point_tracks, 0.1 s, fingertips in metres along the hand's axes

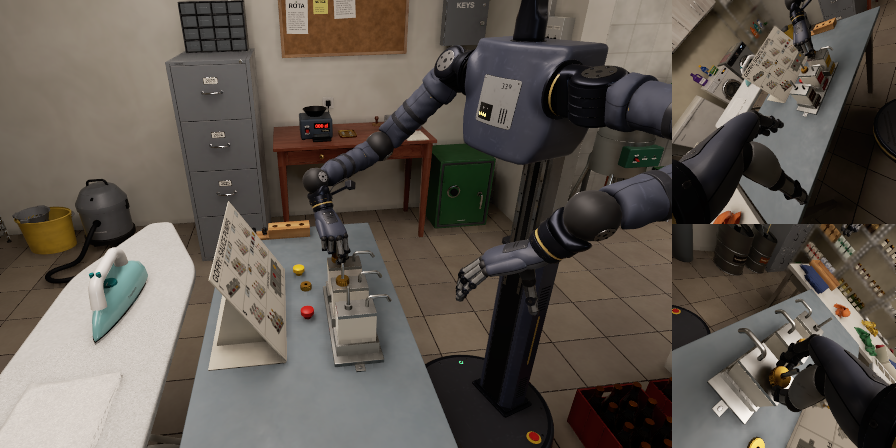R 5 90 1249, 3 88 47, 42 41 -81, 27, tips 14 26 124, 24 67 125, 6 68 125, -10 40 60, -21 40 54. L 288 132 777, 2 89 46, 86 22 -46, 96, tips 15 12 123, 21 -106 124, 4 -106 125, -13 -107 122, -28 -104 102. Base. Camera 807, -2 -89 -46
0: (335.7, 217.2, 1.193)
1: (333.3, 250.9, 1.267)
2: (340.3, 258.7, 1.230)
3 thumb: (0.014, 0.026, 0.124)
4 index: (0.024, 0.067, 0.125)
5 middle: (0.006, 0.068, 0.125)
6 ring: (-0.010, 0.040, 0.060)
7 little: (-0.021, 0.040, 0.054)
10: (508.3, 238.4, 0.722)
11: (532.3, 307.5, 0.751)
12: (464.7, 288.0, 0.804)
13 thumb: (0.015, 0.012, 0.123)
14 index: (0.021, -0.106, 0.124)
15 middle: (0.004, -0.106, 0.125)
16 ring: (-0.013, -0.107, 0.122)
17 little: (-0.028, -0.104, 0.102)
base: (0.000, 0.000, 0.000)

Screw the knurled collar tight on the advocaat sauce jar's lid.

0: (335.8, 217.1, 1.194)
1: (337.0, 251.7, 1.263)
2: (336.9, 257.7, 1.235)
3 thumb: (0.017, 0.043, 0.119)
4 index: (0.023, 0.059, 0.123)
5 middle: (0.005, 0.060, 0.122)
6 ring: (-0.010, 0.041, 0.058)
7 little: (-0.021, 0.041, 0.052)
10: (508.4, 238.3, 0.722)
11: (532.3, 307.4, 0.751)
12: (464.8, 287.9, 0.804)
